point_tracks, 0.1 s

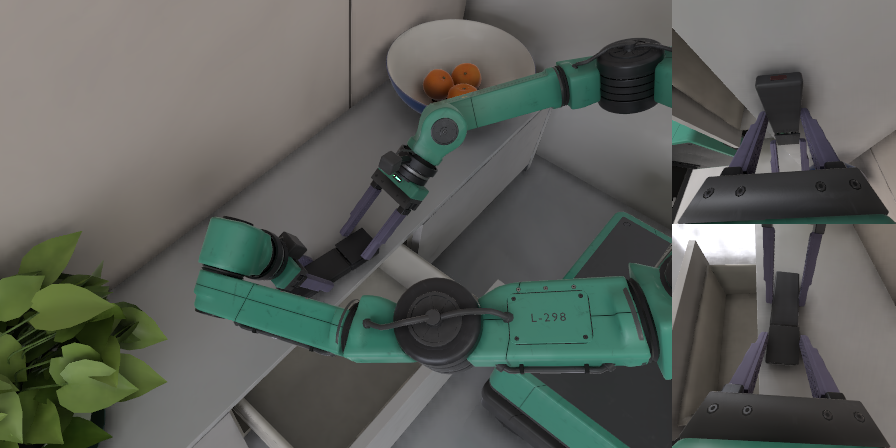R 37 28 937, -55 77 33, -60 -64 48, 47. L -33 80 916, 44 23 87, -60 -64 48, 47. Camera 1069, -2 -59 -81
0: (399.7, 182.4, 0.896)
1: (369.9, 253.0, 0.921)
2: (344.9, 226.6, 0.952)
10: (275.2, 259.3, 0.812)
11: (302.6, 258.6, 0.932)
12: (326.9, 286.8, 0.900)

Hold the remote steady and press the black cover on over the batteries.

0: (399.7, 184.9, 0.901)
1: (368.1, 253.1, 0.928)
2: (346.9, 230.6, 0.955)
10: (275.3, 259.1, 0.812)
11: (304.4, 260.5, 0.930)
12: (325.0, 284.5, 0.902)
